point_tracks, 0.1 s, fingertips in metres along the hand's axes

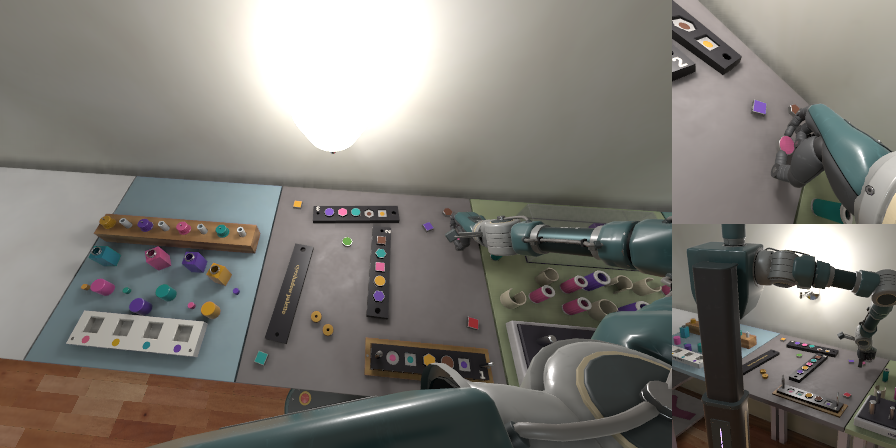R 352 42 823, 1 53 85, -1 -85 53, 13, tips 17 27 106, 17 67 108, 6 43 66, -10 41 58, -21 41 53. Base. Camera 753, 0 -52 -85
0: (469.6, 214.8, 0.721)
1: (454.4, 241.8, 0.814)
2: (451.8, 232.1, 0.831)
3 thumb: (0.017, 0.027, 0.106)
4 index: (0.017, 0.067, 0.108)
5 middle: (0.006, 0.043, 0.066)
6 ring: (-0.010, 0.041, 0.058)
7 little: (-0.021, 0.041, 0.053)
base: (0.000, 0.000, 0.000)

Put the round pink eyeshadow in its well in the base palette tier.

0: (466.9, 222.9, 0.685)
1: (450.8, 248.2, 0.782)
2: (449.2, 241.9, 0.793)
3 thumb: (0.018, 0.033, 0.104)
4 index: (0.018, 0.062, 0.106)
5 middle: (0.006, 0.043, 0.063)
6 ring: (-0.010, 0.041, 0.057)
7 little: (-0.021, 0.041, 0.052)
